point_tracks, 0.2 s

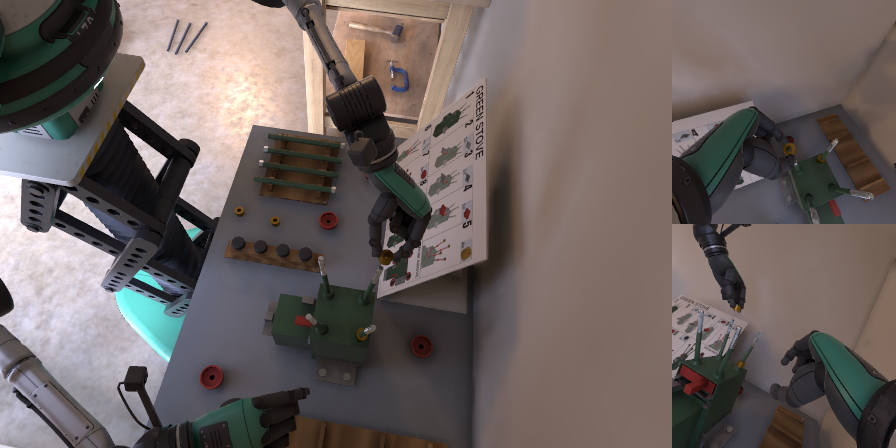R -65 245 611, 65 -2 76, 70 -37 -61, 20, tips 15 23 124, 15 71 125, 7 43 74, -10 40 66, -21 39 60. L 79 42 640, -24 84 48, -97 -24 -5, 6, tips 15 -31 124, 16 -60 125, 7 -45 63, -10 -43 57, -22 -42 51. Base. Camera 883, 2 -49 -87
0: (217.4, 426.0, 0.519)
1: (280.7, 396.1, 0.623)
2: (298.5, 392.5, 0.599)
3: (0.015, 0.023, 0.124)
4: (0.015, 0.071, 0.125)
5: (0.007, 0.043, 0.074)
6: (-0.010, 0.040, 0.066)
7: (-0.021, 0.039, 0.060)
10: (414.1, 179.3, 0.582)
11: (379.4, 248.7, 0.639)
12: (396.3, 252.9, 0.640)
13: (0.015, -0.031, 0.124)
14: (0.016, -0.060, 0.125)
15: (0.007, -0.045, 0.063)
16: (-0.010, -0.043, 0.057)
17: (-0.022, -0.042, 0.051)
base: (0.000, 0.000, 0.000)

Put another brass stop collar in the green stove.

0: (217.4, 425.2, 0.520)
1: (280.7, 395.5, 0.623)
2: (298.4, 391.8, 0.599)
5: (0.006, 0.044, 0.074)
10: (411.2, 185.3, 0.589)
11: (379.5, 254.1, 0.647)
12: (392.2, 257.2, 0.647)
13: (0.017, -0.045, 0.120)
14: (0.018, -0.047, 0.121)
15: (0.006, -0.045, 0.064)
16: (-0.010, -0.043, 0.056)
17: (-0.021, -0.042, 0.052)
